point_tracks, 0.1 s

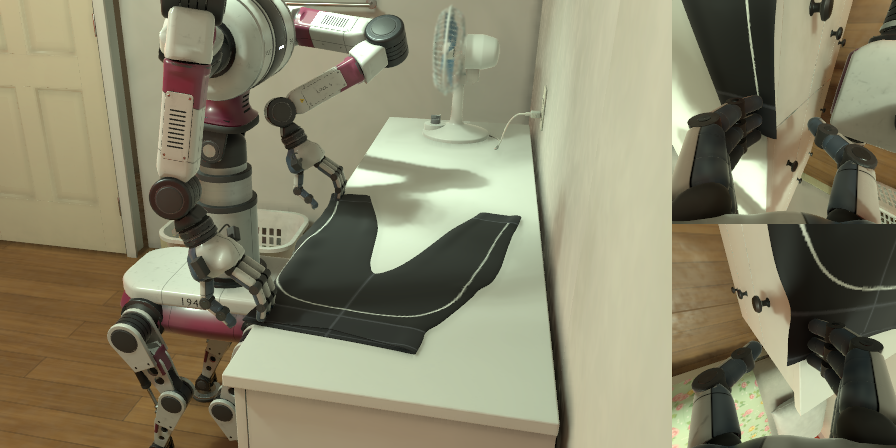R -154 151 1153, 45 86 25, 86 -35 -37, 54, tips 0 -36 145, 23 36 147, 0 36 146, -23 35 147. L -24 -67 1658, 47 85 24, -86 37 37, 53, tips 0 37 145, 23 -32 146, 0 -33 147, -23 -35 146. Camera 1400, 0 -92 -40
0: (209.9, 251.9, 1.123)
1: (227.7, 317.6, 1.167)
2: (262.7, 304.7, 1.139)
3: (0.000, -0.036, 0.145)
4: (0.023, 0.036, 0.147)
5: (0.000, 0.036, 0.146)
6: (-0.023, 0.035, 0.147)
10: (301.7, 152.9, 1.629)
11: (312.6, 201.3, 1.671)
12: (337.9, 189.9, 1.645)
13: (0.000, 0.037, 0.145)
14: (0.023, -0.032, 0.146)
15: (0.000, -0.033, 0.147)
16: (-0.023, -0.035, 0.146)

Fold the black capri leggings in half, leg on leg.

0: (208.4, 253.8, 1.125)
1: (231.7, 318.4, 1.165)
2: (261.5, 305.3, 1.140)
3: (0.000, -0.031, 0.145)
4: (0.023, 0.031, 0.147)
5: (0.000, 0.031, 0.146)
6: (-0.023, 0.030, 0.147)
10: (300.9, 154.4, 1.631)
11: (315.9, 201.6, 1.669)
12: (337.4, 190.5, 1.645)
13: (0.000, 0.033, 0.145)
14: (0.023, -0.027, 0.146)
15: (0.000, -0.028, 0.147)
16: (-0.023, -0.030, 0.146)
